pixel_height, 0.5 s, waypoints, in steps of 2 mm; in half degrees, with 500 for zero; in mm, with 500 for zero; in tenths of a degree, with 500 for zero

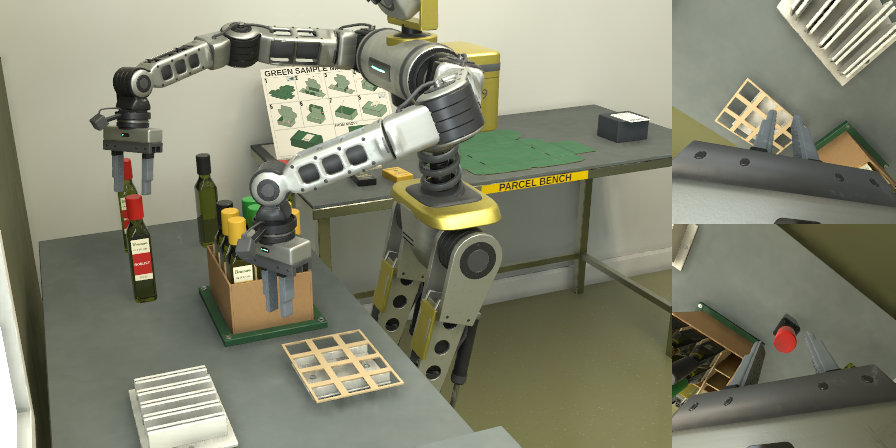R -426 514 1606, -8 98 -19, -92 0 39, 56. L -109 600 1223, 0 100 0, -76 0 65, 22. Base. Camera 1522, -1 35 94, 100 3 0

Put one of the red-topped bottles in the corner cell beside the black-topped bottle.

R133203486499500501500 L278305461 B500500500
